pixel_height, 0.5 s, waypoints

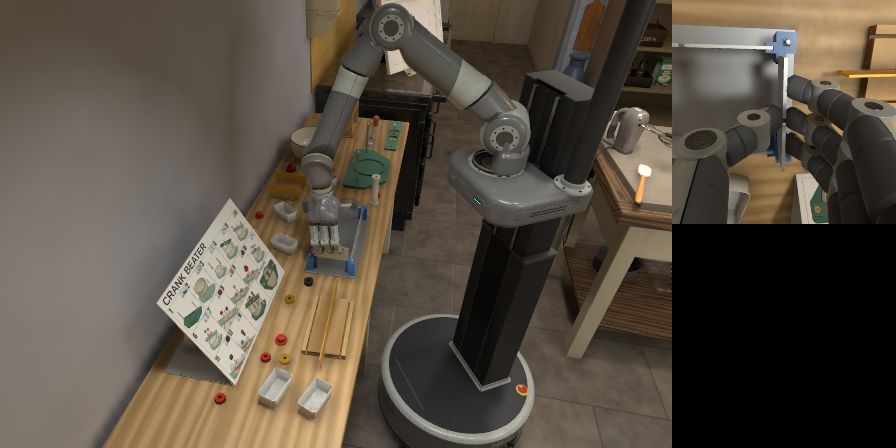R -6 932 1105, 14 98 -15, -20 -12 -97, 0, tips 0 -12 175, 30 8 178, 0 9 178, -30 9 178. Base. Camera 1036, 1 61 79, 100 -1 0

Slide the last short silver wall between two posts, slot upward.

R330247098500500500500t500521489i500488495m500489495r500488495 B500500499
